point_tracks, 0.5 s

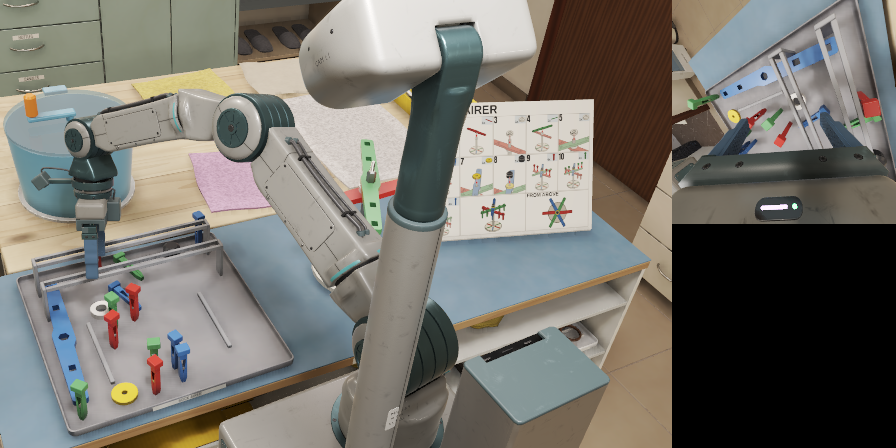R -428 65 1428, -6 95 31, -17 -31 94, 102. Base. Camera 1901, 10 -79 -60
0: (92.4, 194.5, 1.392)
1: (90.8, 271.8, 1.371)
2: (98.4, 247.6, 1.486)
base: (0.000, 0.000, 0.000)

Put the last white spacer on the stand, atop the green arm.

0: (98.0, 207.7, 1.370)
1: (69.8, 279.8, 1.380)
2: (119.6, 252.6, 1.478)
